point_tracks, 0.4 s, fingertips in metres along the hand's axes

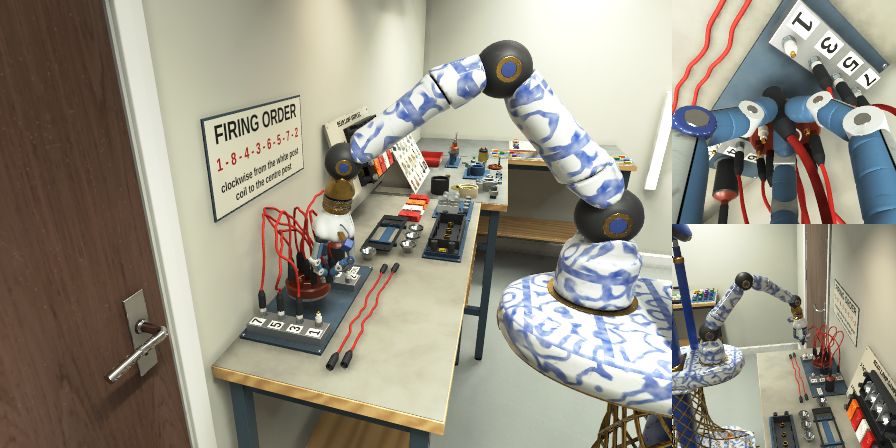R -20 99 972, -14 88 46, -97 -22 13, 11, tips 0 -14 145, 11 3 143, -12 8 146. Base. Camera 623, -3 -93 -37
0: (333.4, 220.1, 0.917)
1: (332.6, 269.7, 0.970)
2: (319.2, 266.5, 0.974)
3 thumb: (0.000, -0.014, 0.145)
4 index: (0.011, 0.003, 0.143)
5 middle: (-0.012, 0.008, 0.146)
base: (0.000, 0.000, 0.000)

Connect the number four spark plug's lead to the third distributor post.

0: (314.4, 214.6, 0.943)
1: (315.8, 261.7, 1.003)
2: (297.7, 256.4, 1.008)
3 thumb: (0.000, 0.011, 0.129)
4 index: (-0.021, -0.011, 0.117)
5 middle: (0.021, -0.012, 0.116)
